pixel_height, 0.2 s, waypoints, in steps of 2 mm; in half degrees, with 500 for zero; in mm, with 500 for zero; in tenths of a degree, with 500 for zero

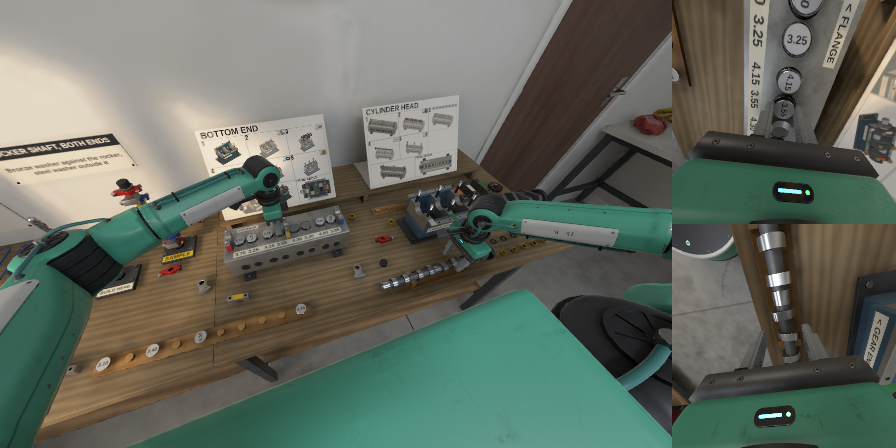R 366 600 373, 0 100 0, -31 0 95, 52. L -186 548 462, 0 100 0, -30 0 95, 29. Base. Camera 1478, 0 76 65, 100 0 0

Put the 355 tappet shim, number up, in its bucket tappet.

R452258439500500501500 L277227462500500500492 B500499500
